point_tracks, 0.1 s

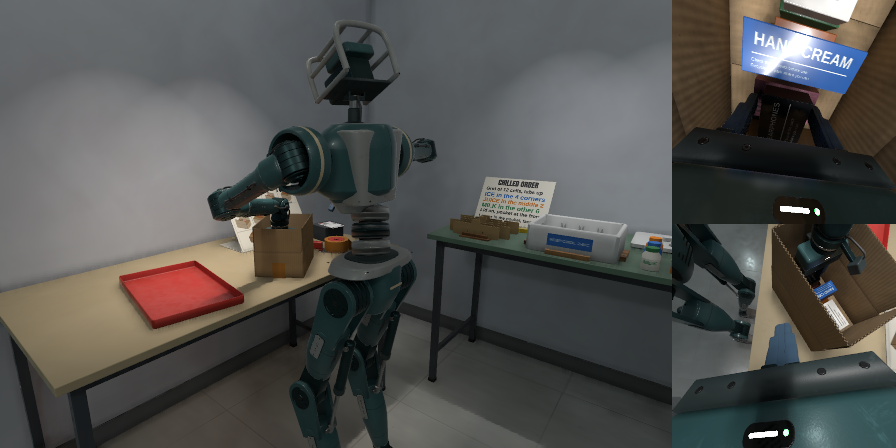R -18 -64 1614, -44 84 -31, -88 -32 36, 0. L -212 135 1543, 0 97 23, 100 2 -8, 70. Base. Camera 552, 0 -97 -24
0: (343.4, 183.0, 1.651)
1: (332.8, 207.9, 1.610)
2: (328.5, 206.4, 1.617)
10: (279.0, 227.7, 1.515)
11: (291.5, 258.1, 1.539)
12: (268.6, 257.5, 1.547)
base: (0.000, 0.000, 0.000)

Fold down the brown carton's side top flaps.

0: (341.2, 182.6, 1.656)
1: (330.6, 207.4, 1.615)
2: (326.3, 205.9, 1.622)
10: (278.9, 225.7, 1.513)
11: (291.4, 256.2, 1.538)
12: (268.6, 255.6, 1.545)
